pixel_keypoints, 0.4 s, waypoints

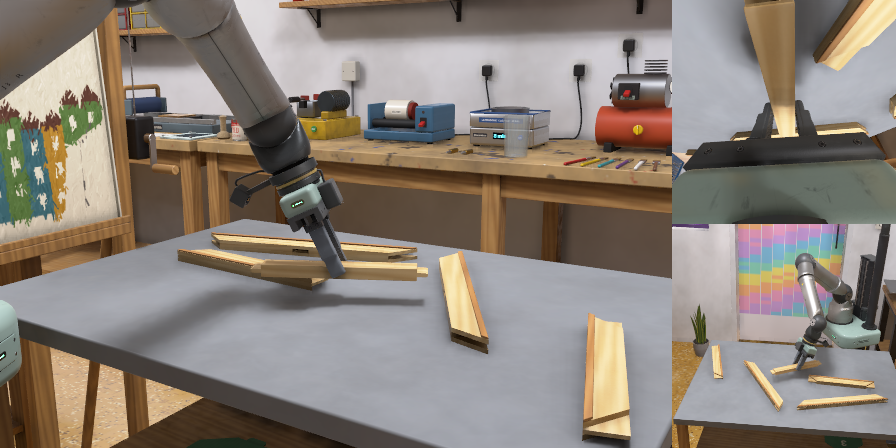R 2 57 1060, 42 89 14, 13 -21 97, 29. Camera 340, -2 -98 -22

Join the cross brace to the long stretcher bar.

R467446507503561523505555496
